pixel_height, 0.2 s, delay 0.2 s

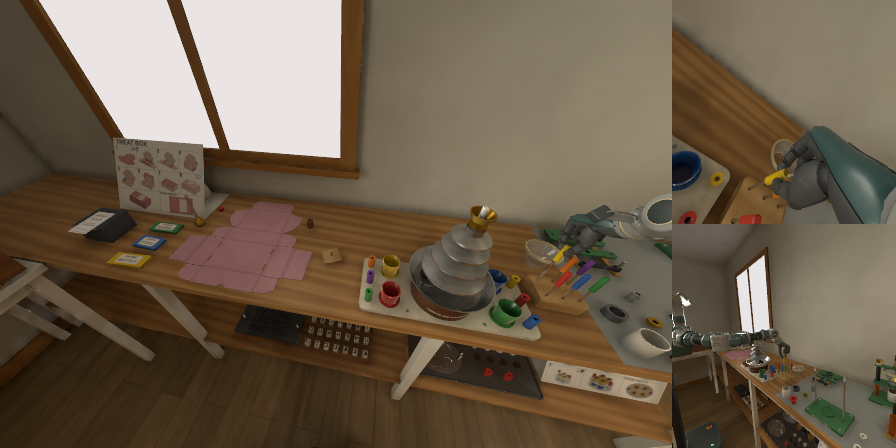R 595 434 397, 0 100 0, 20 0 98, 1, tips 15 34 124, 16 56 125, 7 44 67, -10 40 59, -21 40 54. Base. Camera 607, 0 66 75, 100 0 0

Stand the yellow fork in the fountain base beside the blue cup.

R550241203500500500499t501511497i502490496m500500496r500501498l500501498 B500500500
